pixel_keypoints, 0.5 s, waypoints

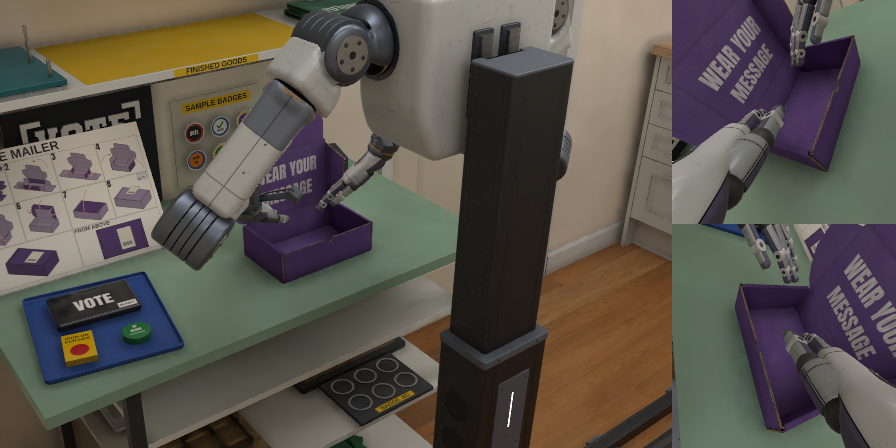R 64 -27 1822, 19 92 34, -97 12 22, 29, tips 56 104 74, 27 143 97, 4 153 102, -18 145 97, -40 123 85. L -149 55 1698, 5 89 46, -7 46 -89, 30, tips 55 -104 74, 27 -143 97, 4 -154 102, -18 -145 97, -40 -123 85. Base. Camera 1766, 0 -88 -47

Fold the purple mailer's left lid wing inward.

R496441529520511526497517526t500500500i500500500m500501499r500500500l500500500 L384488455388567472388545467t500500500i499501501m500498498r500500500l500501500 B500500500
